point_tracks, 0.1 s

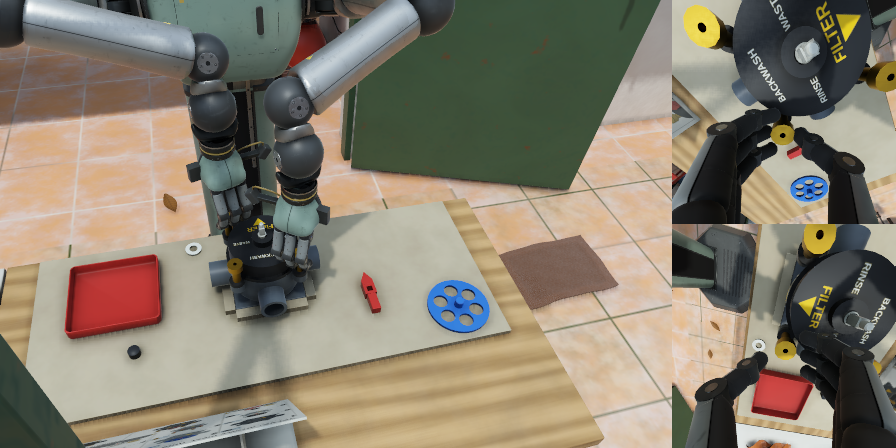R -211 -28 1051, -6 67 74, 54 64 -54, 37, tips 0 -28 145, 23 26 147, 0 27 146, -23 26 147. L -66 50 1009, -4 68 74, 38 -67 64, 22, tips 0 19 144, 23 -13 145, 0 -20 147, -23 -14 145. Base. Camera 930, 4 -68 -73
0: (218.3, 160.7, 0.962)
1: (217.9, 199.1, 1.066)
2: (230.7, 217.8, 1.035)
3: (0.000, -0.028, 0.145)
4: (0.023, 0.026, 0.147)
5: (0.000, 0.027, 0.146)
6: (-0.023, 0.026, 0.147)
10: (298.4, 204.3, 0.920)
11: (303.9, 242.3, 1.022)
12: (294.3, 258.3, 0.995)
13: (0.000, 0.019, 0.144)
14: (0.023, -0.013, 0.145)
15: (0.000, -0.020, 0.147)
16: (-0.023, -0.014, 0.145)
base: (0.000, 0.000, 0.000)

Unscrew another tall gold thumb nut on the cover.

0: (220.3, 166.4, 0.972)
1: (220.3, 204.1, 1.075)
2: (232.4, 222.8, 1.044)
3: (0.000, -0.028, 0.144)
5: (0.000, 0.026, 0.146)
10: (298.8, 205.1, 0.920)
11: (299.0, 245.2, 1.018)
12: (299.4, 256.4, 1.000)
13: (0.000, 0.013, 0.142)
14: (0.023, -0.014, 0.145)
15: (0.000, -0.011, 0.145)
16: (-0.023, -0.015, 0.145)
